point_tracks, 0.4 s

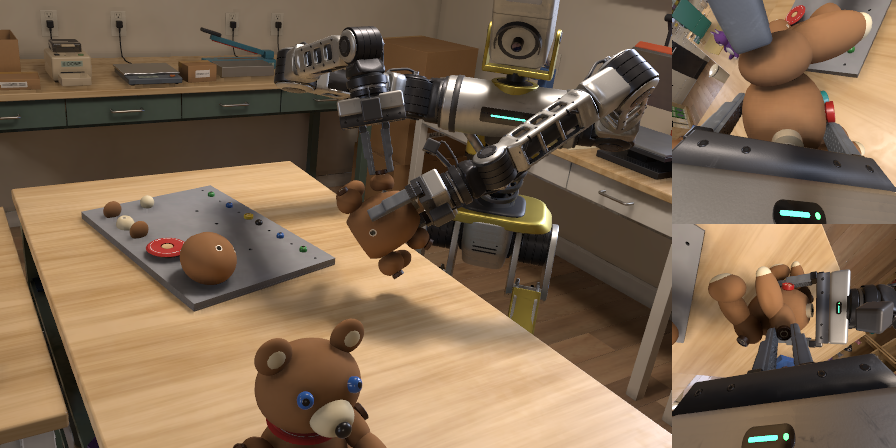R 76 -99 1181, 16 98 6, 98 -16 -7, 20. L 84 0 1186, -88 46 14, 32 34 88, 98. Base. Camera 625, 8 -91 -40
0: (368.2, 96.0, 1.174)
1: (368.1, 167.5, 1.183)
2: (390.9, 163.7, 1.180)
10: (446.0, 190.7, 1.169)
11: (392.0, 234.3, 1.238)
12: (374.1, 211.0, 1.134)
base: (0.000, 0.000, 0.000)

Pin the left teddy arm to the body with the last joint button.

0: (368.5, 105.5, 1.175)
1: (374.0, 175.9, 1.184)
2: (385.5, 174.0, 1.182)
10: (445.0, 182.0, 1.168)
11: (389.8, 224.8, 1.233)
12: (373.7, 202.7, 1.137)
